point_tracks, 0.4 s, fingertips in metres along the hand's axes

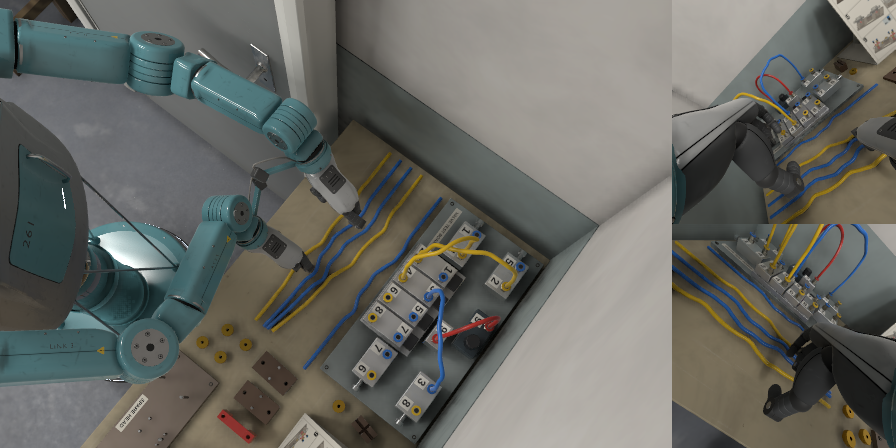R -98 61 1395, 1 15 99, 80 59 -10, 33, tips 16 13 109, 15 80 110, 6 43 74. L 4 -23 1263, 4 31 95, -77 -60 23, 35, tips 15 -13 110, 15 -81 111, 6 -44 74. Base. Camera 1406, -1 -26 -97
0: (282.0, 246.0, 1.276)
1: (276.6, 245.0, 1.398)
2: (297.4, 260.7, 1.392)
3 thumb: (0.016, 0.013, 0.109)
4 index: (0.015, 0.080, 0.110)
5 middle: (0.006, 0.043, 0.074)
10: (334.4, 186.6, 1.149)
11: (325.8, 201.7, 1.269)
12: (348.4, 219.3, 1.257)
13 thumb: (0.015, -0.013, 0.110)
14 index: (0.015, -0.081, 0.111)
15 middle: (0.006, -0.044, 0.074)
base: (0.000, 0.000, 0.000)

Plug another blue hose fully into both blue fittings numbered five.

0: (282.4, 240.0, 1.286)
1: (277.0, 245.8, 1.406)
2: (297.6, 261.6, 1.397)
3 thumb: (0.015, 0.013, 0.110)
4 index: (0.015, 0.081, 0.112)
5 middle: (0.006, 0.044, 0.075)
10: (337.7, 191.5, 1.152)
11: (327.2, 201.6, 1.273)
12: (349.7, 220.6, 1.263)
13 thumb: (0.015, -0.012, 0.111)
